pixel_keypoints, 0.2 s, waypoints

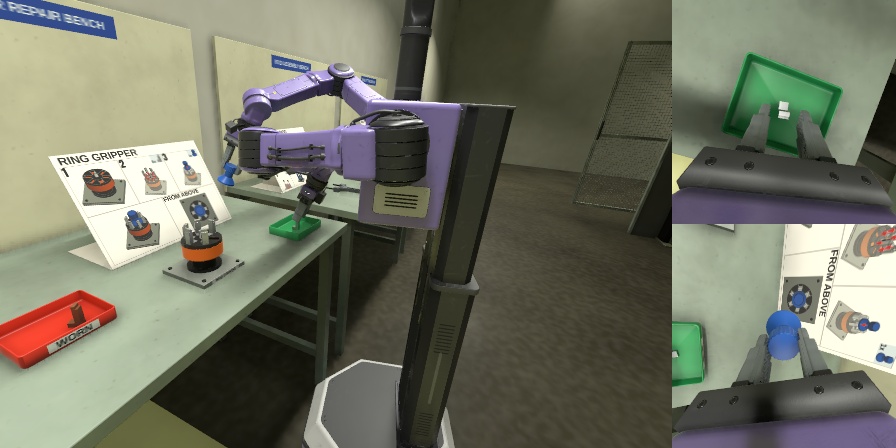R -330 -179 987, -46 83 31, -88 -47 -7, 37. L -123 -29 1050, -45 78 44, 27 -35 90, 37. Base. Camera 432, 6 -92 -38

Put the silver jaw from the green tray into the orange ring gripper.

R410363500403420500389409501 L478448506467488510459497502 B500500500
